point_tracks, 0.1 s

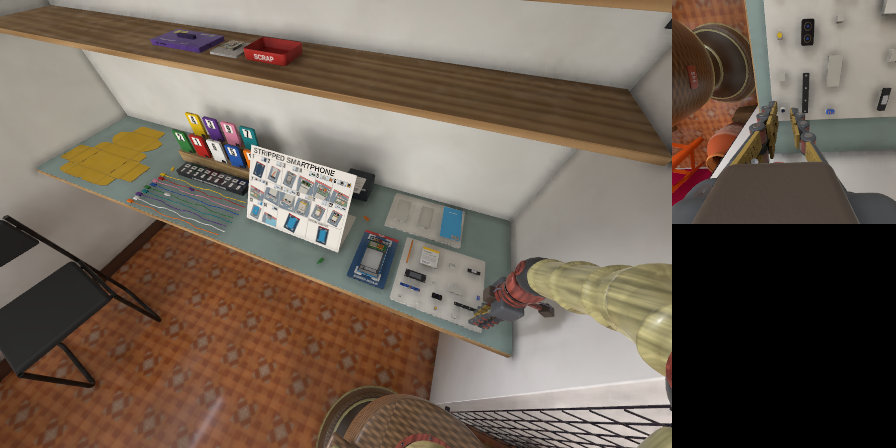R 427 279 739, 0 61 80, 38 -74 56, 20. Camera 1614, 0 -61 -79
0: (499.5, 302.3, 0.643)
1: (477.9, 322.9, 0.728)
2: (478.6, 310.2, 0.750)

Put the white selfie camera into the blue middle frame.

0: (497.0, 303.6, 0.651)
1: (475.8, 323.9, 0.735)
2: (476.7, 311.3, 0.757)
